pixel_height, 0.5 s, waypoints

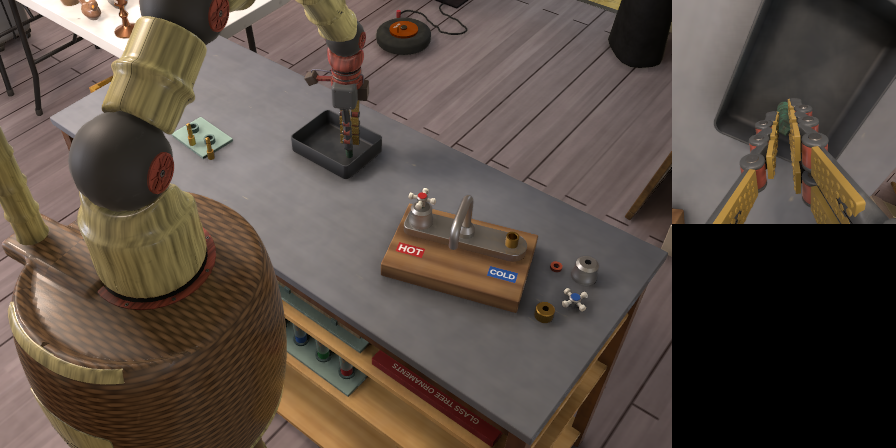R -12 1116 1347, 0 100 0, 20 0 98, 9. Base. Camera 1178, -3 72 69, 100 4 0

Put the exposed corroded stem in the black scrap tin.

R348141055500500500491 B500500500
